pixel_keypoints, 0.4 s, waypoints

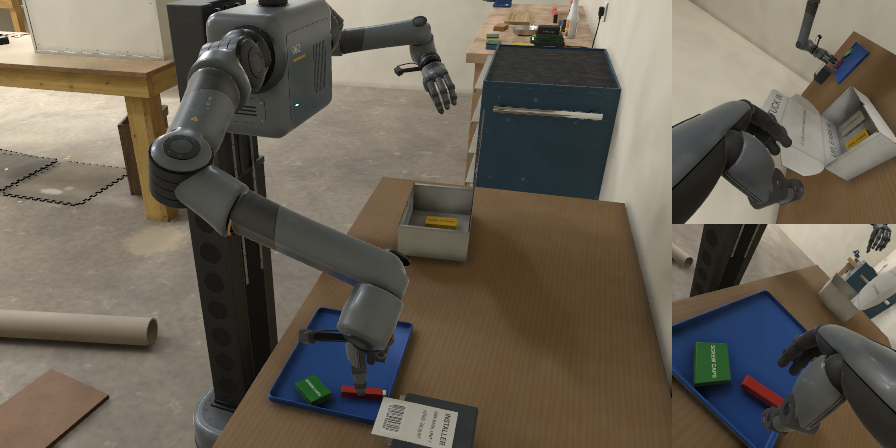R 45 245 987, 2 87 49, 12 -49 87, 54, tips 17 12 124, 27 82 124, 6 82 124, -13 40 67. L 292 -325 1646, 32 95 1, 8 -4 100, 42, tips 17 -17 124, 26 -75 125, 6 -76 125, -15 -76 121. Base. Camera 741, -2 -88 -47

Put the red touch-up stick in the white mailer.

R527650513525754517527714507t500505500i500495500m500495500r500501500 L590263500602327502605322497t500500500i500500500m500500500r500501500 B500500500
